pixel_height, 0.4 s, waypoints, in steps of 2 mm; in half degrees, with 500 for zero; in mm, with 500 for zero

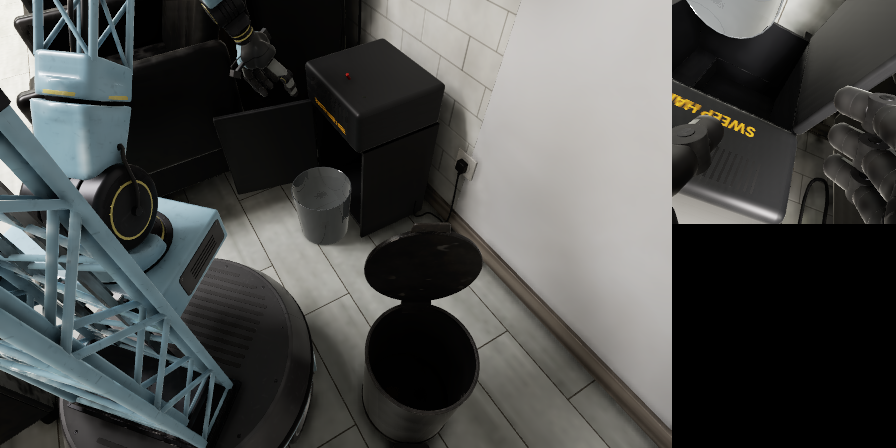R -197 655 1060, 34 93 17, -76 16 63, 82, tips 0 -59 176, 30 45 178, 0 45 178, -30 45 178. Camera 1196, -3 78 62, 100 3 0

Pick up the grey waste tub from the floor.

R282100246513518484477t500516500i500493500m500493500r500493500
